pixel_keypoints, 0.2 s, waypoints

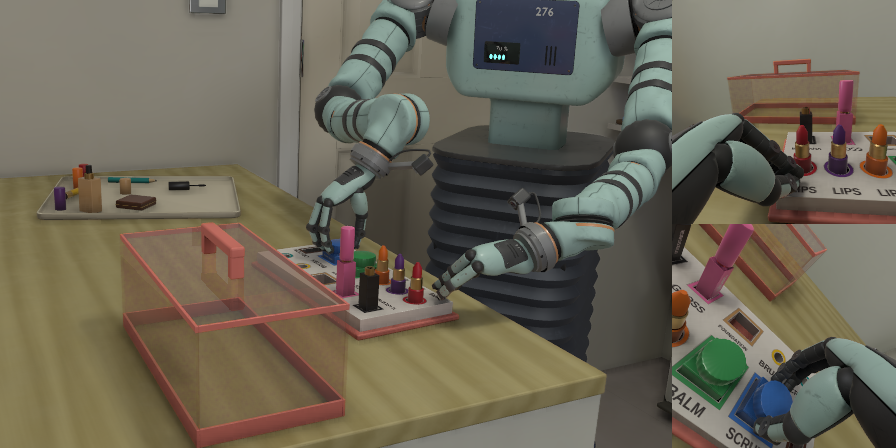R 5 28 1182, -3 96 27, -90 9 -42, 33, tips 12 14 105, 20 59 106, 6 60 105. L 136 82 1038, -73 55 42, 52 4 85, 0, tips 10 -34 103, 18 -38 104, 3 -42 105. Base. Camera 1195, 4 -96 -27

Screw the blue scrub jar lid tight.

R505409500515528491491527509t503527492i498486495m499487495 L680524502607599502601599502t501498499i500499500m500501500 B500500500
